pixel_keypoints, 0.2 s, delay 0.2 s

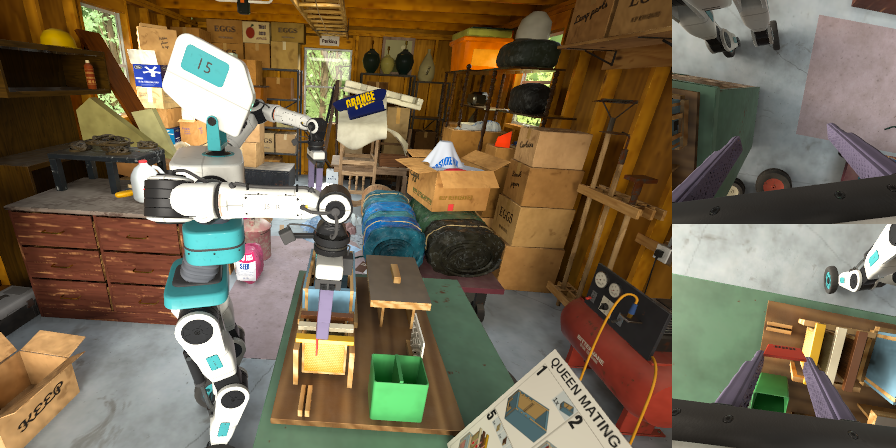R -27 202 730, -10 92 37, 0 -37 93, 59. L -90 -149 1488, -5 93 37, -28 -37 89, 128. Base. Camera 689, 5 -93 -37

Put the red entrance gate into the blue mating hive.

R492568503487660509487628496 L479404501474439501482454501 B500500589
